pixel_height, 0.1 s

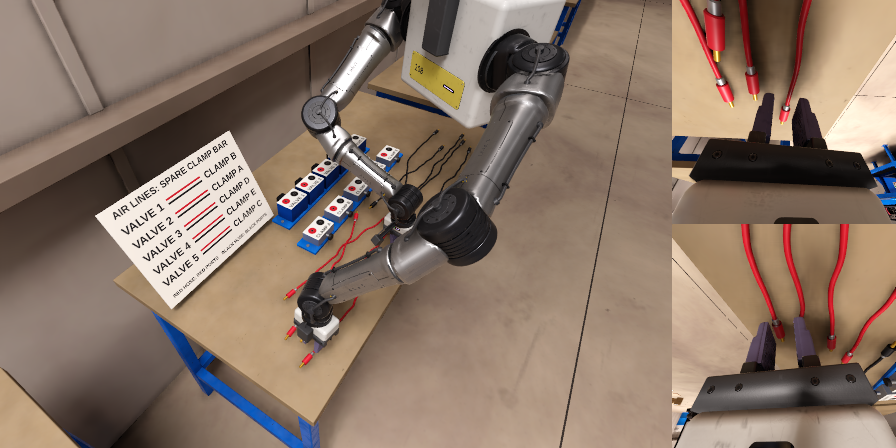R 203 844 755, 7 99 8, -77 0 64, 26. L -42 844 435, -7 99 -8, 77 0 -64, 26. Base. Camera 885, 1 71 70, 100 -1 0

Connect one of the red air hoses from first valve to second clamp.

R401241041500499500500 L311344041500499500500 B500500500
